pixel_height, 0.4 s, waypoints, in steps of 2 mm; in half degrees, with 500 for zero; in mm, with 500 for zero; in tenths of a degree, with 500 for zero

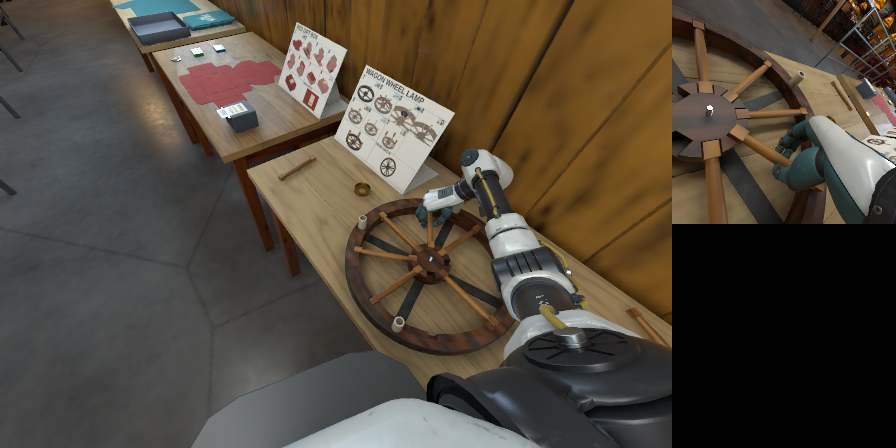R 286 651 519, 3 100 0, -98 3 18, 13, tips 15 32 124, 23 61 125, 6 60 125, -10 42 56, -22 42 51. Base. Camera 1503, 0 78 62, 100 0 0

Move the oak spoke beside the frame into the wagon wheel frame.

R428225419498500500487t501510497i499495499m500495498r500500500l501499500 B500500500
